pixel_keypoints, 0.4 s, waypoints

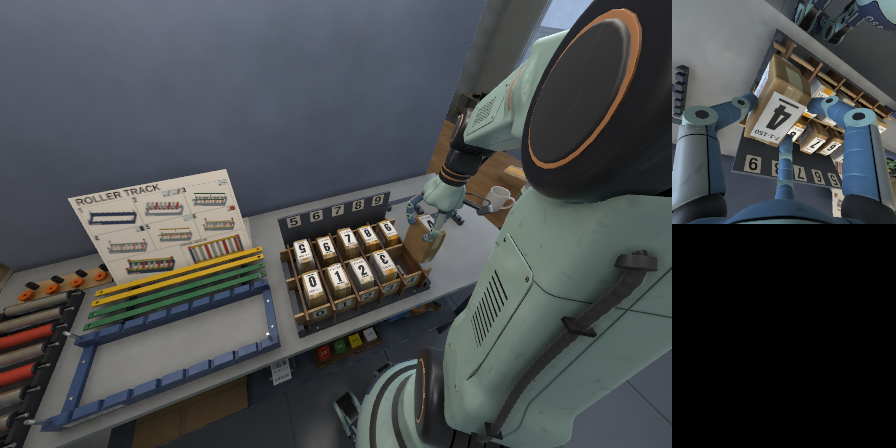R 238 7 594, -10 70 70, -93 18 -31, 60, tips 0 -42 147, 30 21 146, -30 21 146. Base. Head -30 47. Camera 1528, 0 -68 -74

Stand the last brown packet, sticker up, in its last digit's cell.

R591454490583505489563512495t500511498i494493498m506493498 B500500500 E500500
